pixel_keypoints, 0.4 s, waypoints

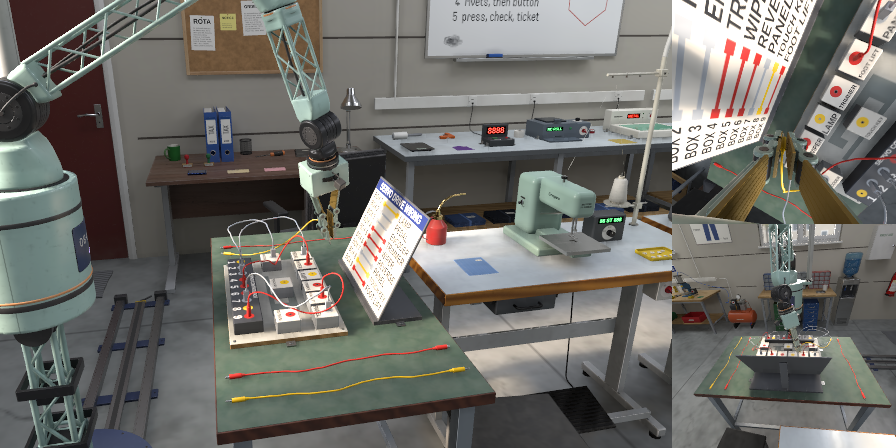R -22 22 1689, 6 81 59, -87 34 -37, 9. Base. Camera 1556, 0 -94 -34

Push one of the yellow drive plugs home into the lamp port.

R482497461483538471477539475 B500500500
